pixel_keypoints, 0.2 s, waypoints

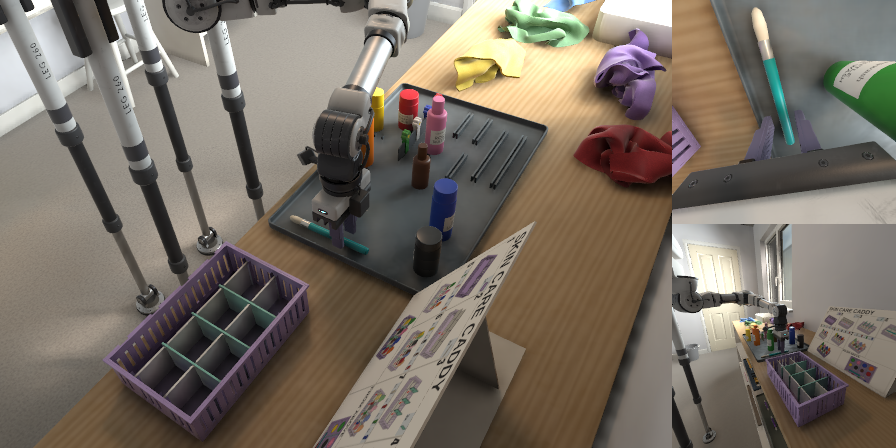R 15 18 1004, 5 68 73, 54 -63 55, 30. Base. Camera 1554, -5 -69 -73

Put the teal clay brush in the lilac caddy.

R504446508
